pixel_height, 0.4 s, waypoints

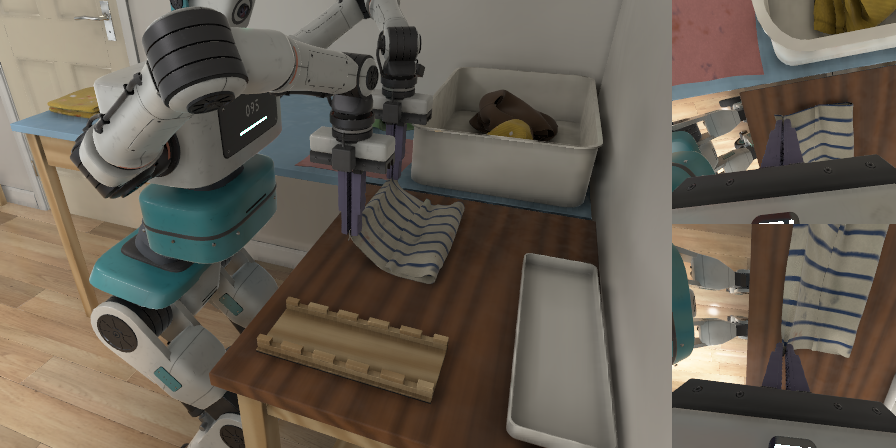R 23 445 757, 0 100 0, 92 0 -40, 6. L 118 444 977, 0 100 0, 92 0 -40, 2. Base. Camera 516, -1 50 86, 100 1 0

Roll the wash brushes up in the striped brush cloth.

R383204123500500500501 L422152124500500500498 B500500500
